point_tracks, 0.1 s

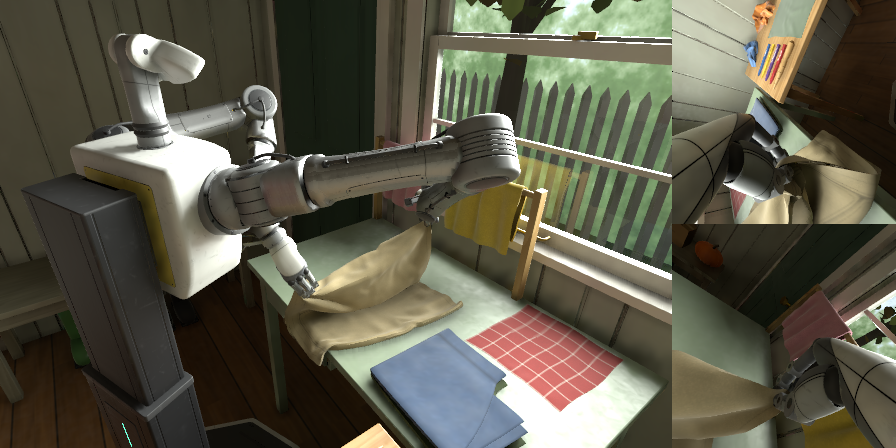R 269 -4 1186, 21 78 58, -13 -57 81, 0, tips 19 51 132, 26 64 137, 6 57 135, -11 53 131. L -82 169 1066, 39 61 69, -44 -54 72, 0, tips 20 -56 129, 23 -68 137, 5 -59 133, -11 -57 132. Base. Camera 1598, -2 -89 -46
0: (423.2, 187.4, 1.116)
1: (427.7, 223.5, 1.178)
2: (425.6, 219.6, 1.194)
3: (0.019, 0.051, 0.132)
4: (0.026, 0.064, 0.137)
5: (0.006, 0.057, 0.135)
6: (-0.011, 0.053, 0.131)
10: (282.2, 262.4, 0.984)
11: (302.5, 284.7, 1.074)
12: (305.4, 289.6, 1.059)
13: (0.020, -0.056, 0.129)
14: (0.023, -0.068, 0.137)
15: (0.005, -0.059, 0.133)
16: (-0.011, -0.057, 0.132)
base: (0.000, 0.000, 0.000)

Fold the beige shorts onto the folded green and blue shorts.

0: (423.2, 187.3, 1.116)
1: (427.8, 223.4, 1.178)
2: (425.6, 219.6, 1.194)
3: (0.019, 0.063, 0.127)
4: (0.023, 0.047, 0.131)
5: (0.006, 0.053, 0.132)
6: (-0.011, 0.052, 0.131)
10: (282.1, 262.3, 0.984)
11: (302.4, 284.6, 1.074)
12: (305.3, 289.5, 1.059)
13: (0.022, -0.080, 0.114)
14: (0.021, -0.039, 0.124)
15: (0.006, -0.051, 0.129)
